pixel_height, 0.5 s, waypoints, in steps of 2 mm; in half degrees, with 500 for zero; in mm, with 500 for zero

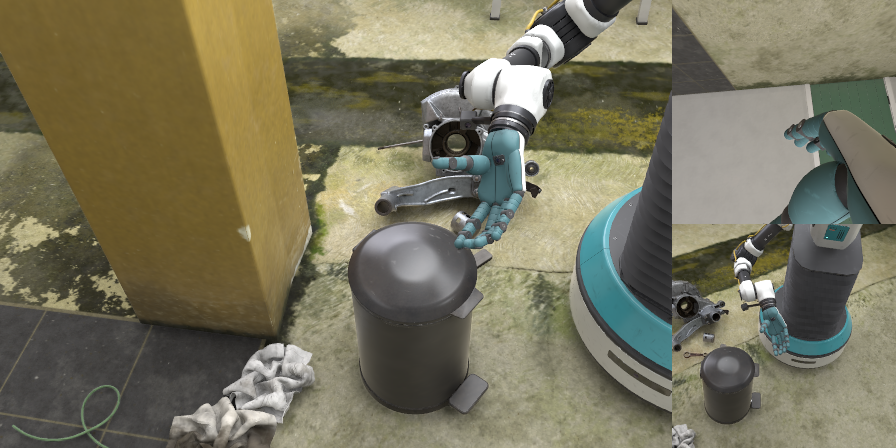R 96 713 678, -73 -24 -64, 25 78 -58, 96, tips 15 -12 123, 21 106 124, 4 106 125, -13 107 122, -28 104 102. Camera 1441, -7 74 67, 100 9 0

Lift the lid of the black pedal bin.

R459228320440533421500
